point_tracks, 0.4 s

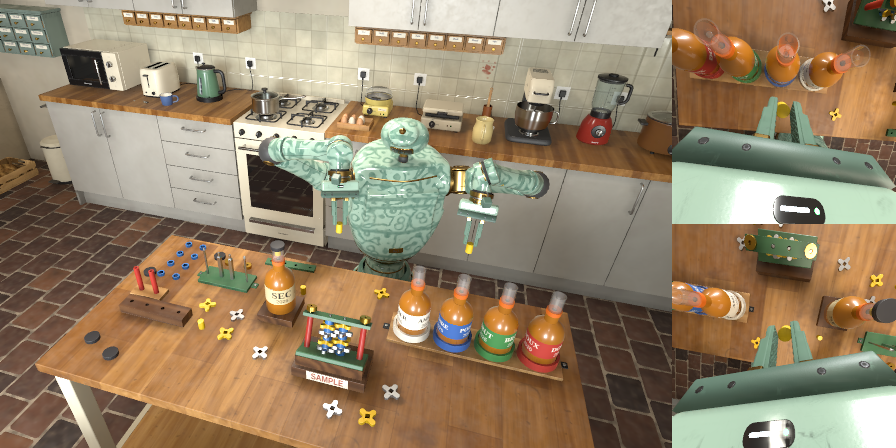R 11 -10 1369, 0 98 18, -99 2 -10, 19. L 408 52 1366, -16 97 21, -93 -22 30, 19. Base. Camera 1106, 2 -84 -54
0: (338.8, 180.1, 1.347)
1: (345.2, 219.6, 1.371)
2: (332.3, 219.8, 1.367)
10: (478.8, 201.6, 1.342)
11: (463.3, 238.9, 1.372)
12: (476.5, 241.8, 1.360)
base: (0.000, 0.000, 0.000)

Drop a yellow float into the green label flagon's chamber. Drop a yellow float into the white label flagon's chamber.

0: (338.6, 180.2, 1.347)
1: (344.2, 219.7, 1.371)
2: (332.9, 219.9, 1.367)
10: (478.6, 201.6, 1.342)
11: (464.0, 239.1, 1.372)
12: (475.5, 241.6, 1.361)
base: (0.039, 0.062, -0.029)
